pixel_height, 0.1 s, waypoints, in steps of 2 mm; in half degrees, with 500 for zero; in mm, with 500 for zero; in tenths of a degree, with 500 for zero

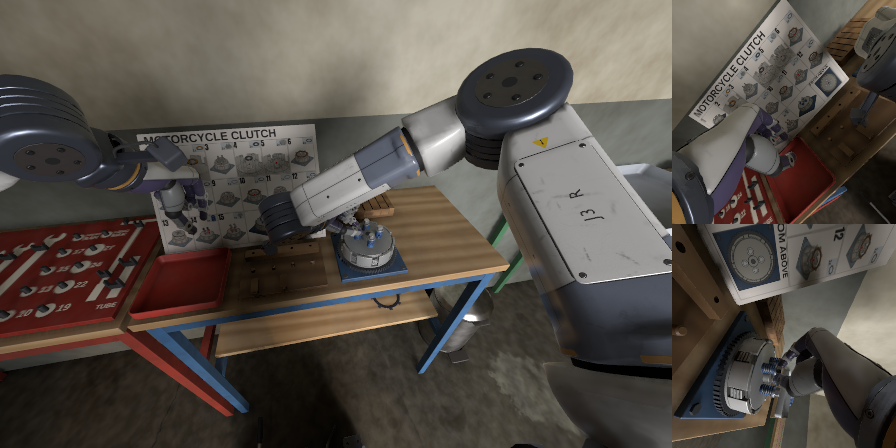R 48 372 418, 76 64 10, -6 -8 100, 2, tips 13 34 124, 16 58 125, 7 45 63, -10 43 56, -22 42 51. L -252 273 325, 0 100 0, -9 0 -100, 11, tips 15 -28 124, 15 -66 126, 7 -43 74, -10 -40 66, -22 -39 59. Base. Camera 1305, 0 65 76, 100 0 0

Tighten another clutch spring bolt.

R355227467500500500507t501495500i500504500m500500501r500500501l501500500 L196220516500500500501t500501500i500500500m500500499r500500499l501500500 B500500500
